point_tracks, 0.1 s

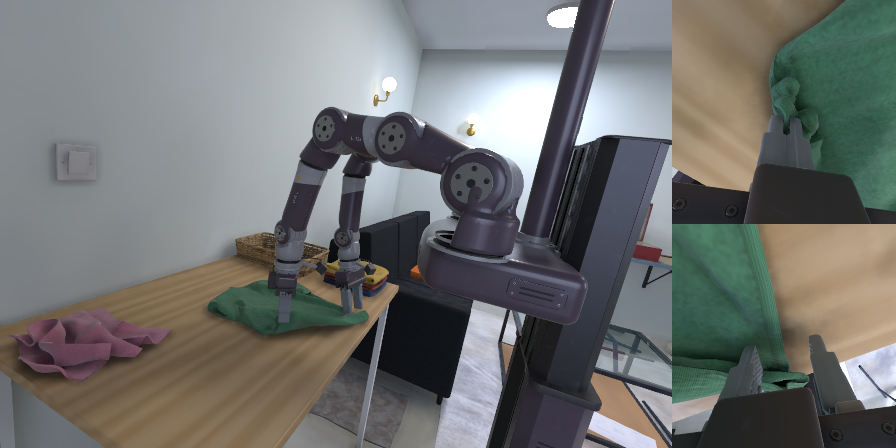R 53 259 1000, 9 99 9, 62 -12 78, 45. L -135 240 839, -10 98 15, -12 -16 98, 4. Base. Camera 463, 14 -97 -19
0: (348.8, 268.7, 0.990)
1: (345.9, 310.2, 0.975)
2: (358.0, 303.4, 1.026)
10: (286.5, 271.0, 0.822)
11: (283.2, 313.6, 0.851)
12: (282.8, 317.5, 0.828)
base: (0.000, 0.000, 0.000)

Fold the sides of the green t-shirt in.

0: (351.7, 259.7, 0.986)
1: (347.9, 301.1, 0.972)
2: (359.5, 294.8, 1.023)
10: (286.5, 271.0, 0.822)
11: (283.2, 313.5, 0.851)
12: (282.8, 317.5, 0.827)
